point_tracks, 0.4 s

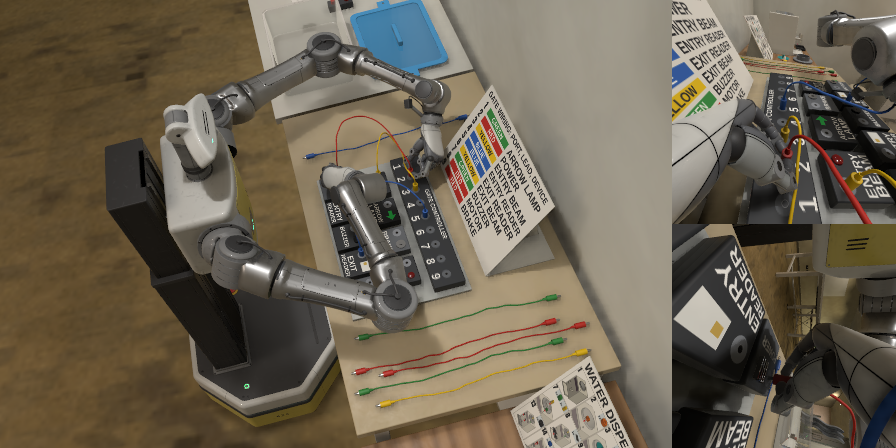R 11 -147 1925, 15 -31 94, -99 -6 14, 1, tips 18 39 122, 19 64 123, 7 48 68, -11 47 60. L 217 -148 1898, -50 68 53, -46 -73 51, 1, tips 18 -38 122, 19 -62 123, 7 -48 67, -11 -47 60. Base. Camera 2399, -13 -55 -83
0: (332.4, 183.5, 1.813)
1: (342.2, 173.3, 1.924)
2: (335.2, 172.9, 1.927)
3: (0.018, 0.039, 0.122)
4: (0.019, 0.064, 0.123)
5: (0.007, 0.048, 0.068)
6: (-0.011, 0.047, 0.060)
10: (434.1, 140.7, 1.834)
11: (408.1, 169.3, 1.903)
12: (411.9, 174.3, 1.892)
13: (0.018, -0.038, 0.122)
14: (0.019, -0.062, 0.123)
15: (0.007, -0.048, 0.067)
16: (-0.011, -0.047, 0.060)
base: (0.000, 0.000, 0.000)

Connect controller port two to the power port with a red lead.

0: (332.8, 185.7, 1.821)
1: (342.4, 175.4, 1.932)
2: (335.7, 175.1, 1.935)
3: (0.020, 0.052, 0.117)
4: (0.021, 0.052, 0.117)
10: (434.1, 143.1, 1.843)
11: (408.3, 171.6, 1.912)
12: (411.9, 176.4, 1.901)
13: (0.021, -0.062, 0.111)
14: (0.024, -0.039, 0.109)
15: (0.007, -0.048, 0.068)
